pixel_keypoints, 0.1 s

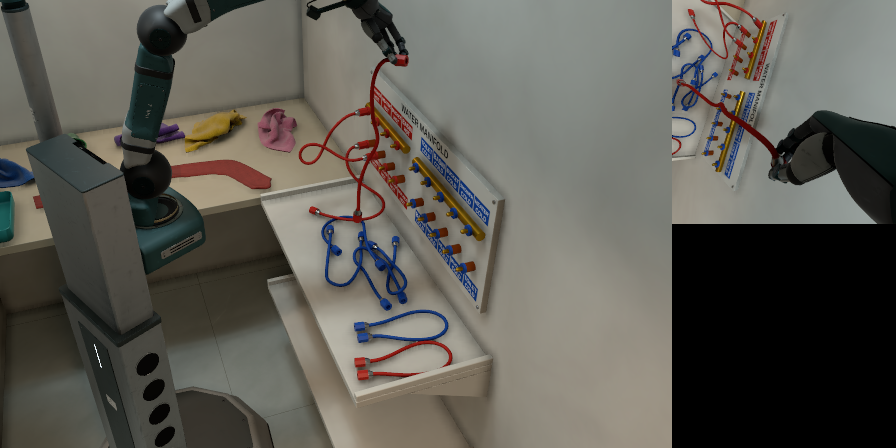R 122 -347 1456, 45 89 1, 49 -25 84, 14, tips 12 32 126, 22 59 127, 4 62 129. Base. Camera 2046, 0 -81 -59

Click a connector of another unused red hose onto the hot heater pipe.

R531174500554251504559250496t502531488i499487495m501484493 B500500500
